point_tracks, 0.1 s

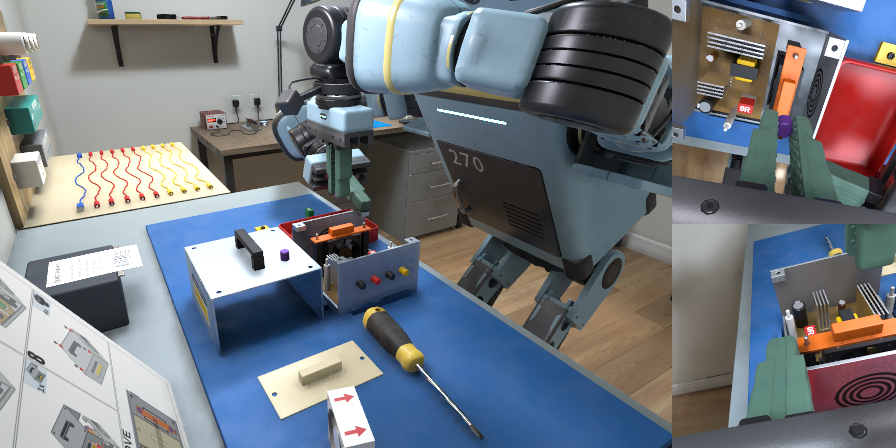R 44 -37 724, 45 65 -61, -88 19 -44, 0. L 5 -56 645, 1 91 41, -49 -35 80, 11. Base. Camera 365, -1 -92 -40
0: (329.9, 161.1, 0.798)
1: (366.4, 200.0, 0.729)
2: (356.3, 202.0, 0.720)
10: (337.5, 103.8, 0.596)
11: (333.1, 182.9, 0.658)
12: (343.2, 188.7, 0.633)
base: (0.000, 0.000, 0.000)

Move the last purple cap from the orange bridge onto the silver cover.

0: (329.8, 164.0, 0.800)
1: (366.3, 204.1, 0.732)
2: (356.3, 206.3, 0.724)
10: (300.5, 104.9, 0.567)
11: (300.8, 188.7, 0.624)
12: (306.9, 192.9, 0.607)
